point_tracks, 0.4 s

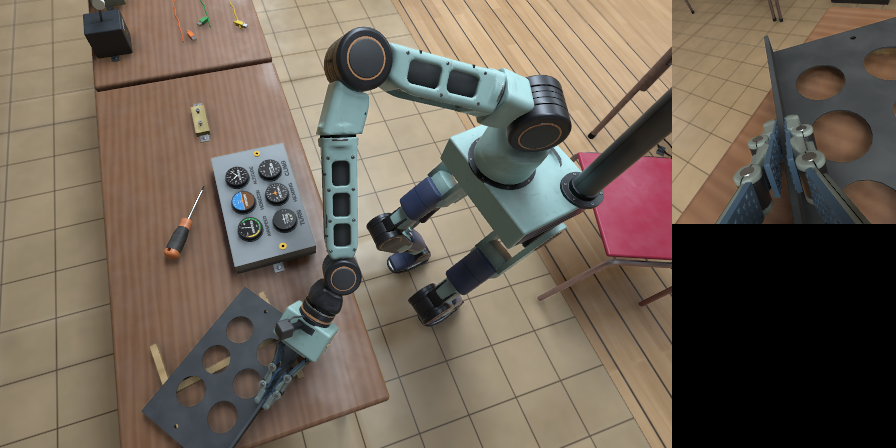R -130 324 763, -50 85 16, -82 -52 22, 5. Base. Camera 874, 6 -46 -89
0: (297.1, 343.3, 0.744)
1: (271.8, 398.4, 0.760)
2: (261.2, 390.2, 0.766)
base: (0.000, 0.000, 0.000)

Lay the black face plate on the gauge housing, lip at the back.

0: (296.6, 340.8, 0.723)
1: (269.4, 396.7, 0.740)
2: (260.9, 390.0, 0.744)
